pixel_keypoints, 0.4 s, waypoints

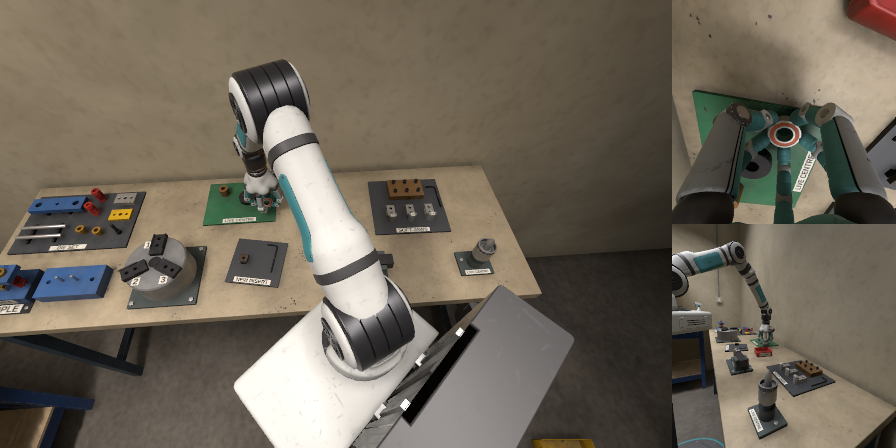R -236 -76 1036, 0 56 83, -63 64 -44, 37, tips 0 -25 146, 25 -8 145, 16 22 145, -16 22 146, -24 -8 145. Camera 842, 0 -56 -83

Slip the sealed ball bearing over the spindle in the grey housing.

R421416466433449467423461472t500510496i488504495m493489494r507489495l511504495
